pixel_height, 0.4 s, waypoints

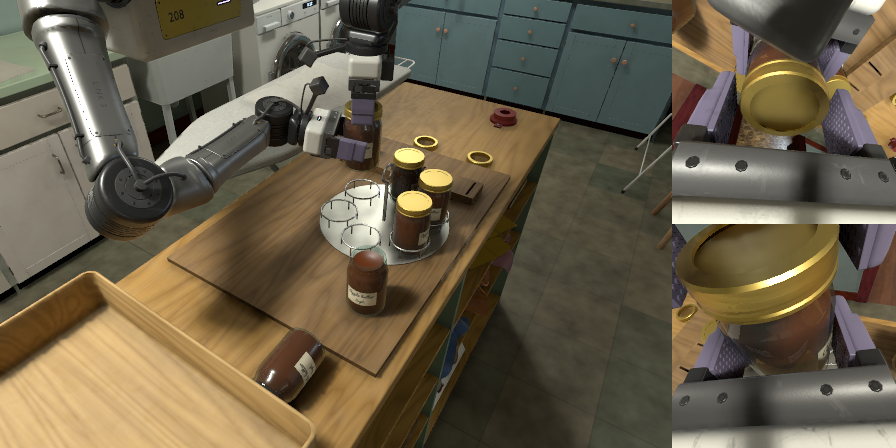R 50 426 789, 98 16 -15, -15 0 -99, 71. L 51 358 788, -1 100 0, 10 0 100, 76. Base. Camera 658, 0 62 78, 100 0 0

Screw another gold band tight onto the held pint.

R361139234500500500487 L363106302500408500500
